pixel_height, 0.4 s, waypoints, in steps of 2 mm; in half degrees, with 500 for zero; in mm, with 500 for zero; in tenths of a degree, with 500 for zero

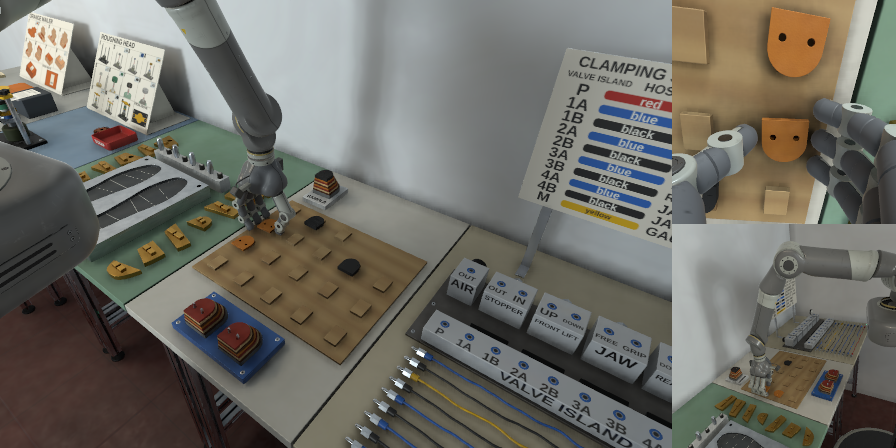R -166 622 828, -1 100 1, -83 -1 56, 50, tips 0 -37 176, 30 34 178, 0 36 178, -30 35 178. Base. Camera 1451, 0 60 80, 100 -1 0

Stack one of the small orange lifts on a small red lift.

R267221414500500500489t500504500i500495500m500493499r500495500
